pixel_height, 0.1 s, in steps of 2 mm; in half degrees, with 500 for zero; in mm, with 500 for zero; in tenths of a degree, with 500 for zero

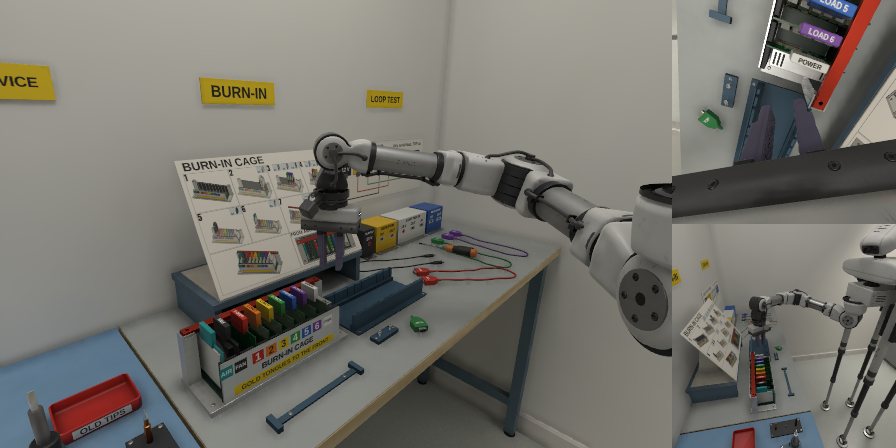R -8 290 683, 0 100 0, -97 0 25, 22. Base. Camera 1311, 0 29 96, 100 -1 0

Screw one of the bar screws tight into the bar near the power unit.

R351267508500449499497 B500500500
